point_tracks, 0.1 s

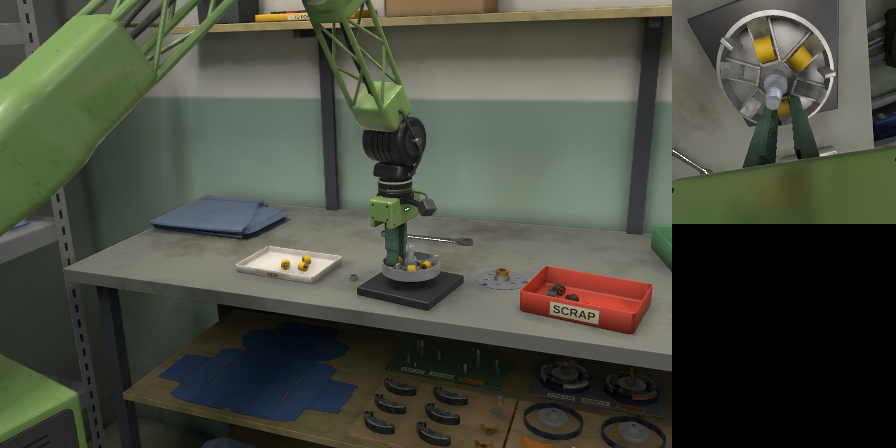R 117 77 1300, 4 95 29, -57 27 -78, 18. Base. Camera 511, -4 -95 -30
0: (394.5, 202.9, 1.265)
1: (400.4, 259.9, 1.315)
2: (390.6, 266.0, 1.285)
base: (0.000, 0.000, 0.000)

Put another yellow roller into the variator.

0: (394.4, 200.5, 1.263)
1: (401.6, 256.9, 1.317)
2: (389.3, 264.5, 1.280)
